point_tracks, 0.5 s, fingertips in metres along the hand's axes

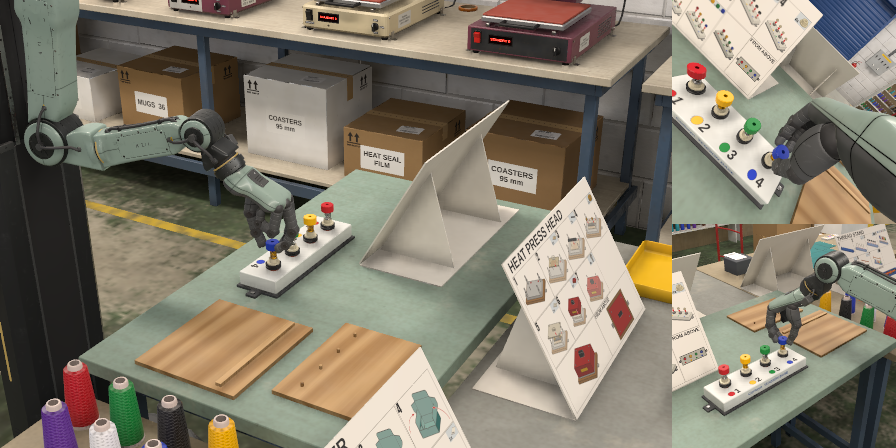R -129 33 1982, 2 90 44, 95 12 -30, 21, tips 19 36 148, 31 76 151, 8 76 150, -14 52 67. Base. Camera 988, -2 -90 -43
0: (267.4, 184.7, 1.929)
1: (261.0, 238.2, 1.988)
2: (280.1, 240.8, 1.975)
3 thumb: (0.019, 0.036, 0.148)
4 index: (0.031, 0.076, 0.151)
5 middle: (0.008, 0.076, 0.150)
6 ring: (-0.014, 0.052, 0.067)
base: (0.000, 0.000, 0.000)

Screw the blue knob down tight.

0: (267.0, 184.9, 1.929)
1: (257.9, 239.3, 1.984)
2: (282.4, 240.0, 1.978)
3 thumb: (0.019, 0.031, 0.148)
4 index: (0.031, 0.080, 0.150)
5 middle: (0.008, 0.081, 0.150)
